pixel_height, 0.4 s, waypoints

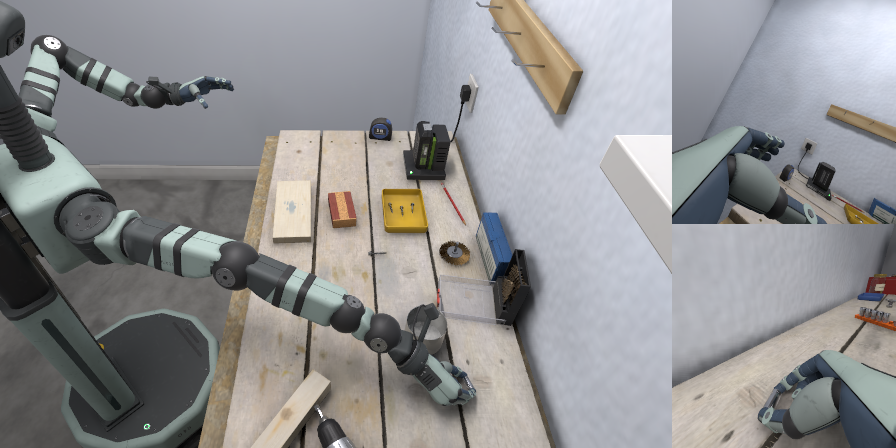R 248 803 372, 73 65 23, 31 -1 -95, 11, tips 14 21 105, 13 52 106, 5 37 60, -9 34 53. L -341 624 1150, 80 8 -59, -59 28 -76, 81, tips 13 10 103, 18 -89 104, 3 -89 105, -11 -90 102. Camera 814, 0 71 71, 100 0 0

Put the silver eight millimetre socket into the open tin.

R467377039499498501489t500506499i500496499m500500497r500500498 L216093190500500500500
